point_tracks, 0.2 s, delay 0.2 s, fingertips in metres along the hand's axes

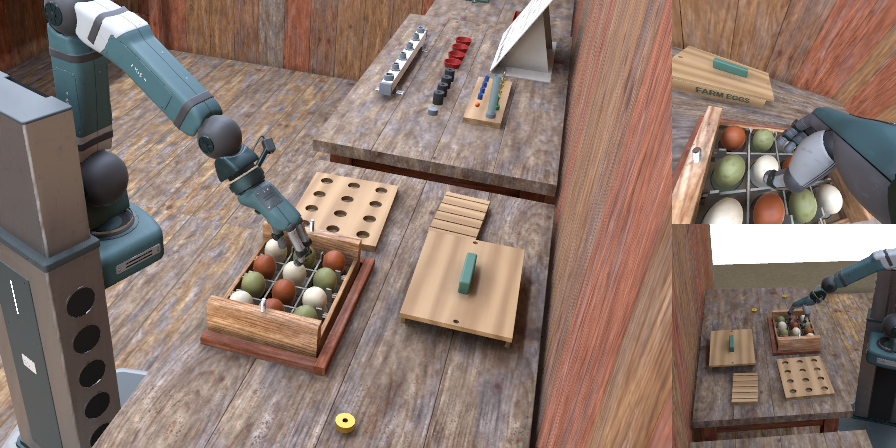R -79 45 1341, 16 75 64, 66 41 -64, 41, tips 15 19 124, 22 75 126, 4 75 126. Base. Camera 858, 6 -84 -54
0: (276.6, 196.6, 1.263)
1: (280.4, 241.1, 1.360)
2: (301.4, 255.6, 1.321)
3 thumb: (0.015, 0.019, 0.124)
4 index: (0.022, 0.075, 0.126)
5 middle: (0.004, 0.075, 0.126)
base: (0.000, 0.000, 0.000)

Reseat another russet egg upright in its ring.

0: (257.9, 185.3, 1.281)
1: (255.2, 234.3, 1.370)
2: (279.1, 246.7, 1.335)
3 thumb: (0.015, 0.018, 0.124)
4 index: (0.021, 0.074, 0.126)
5 middle: (0.004, 0.075, 0.125)
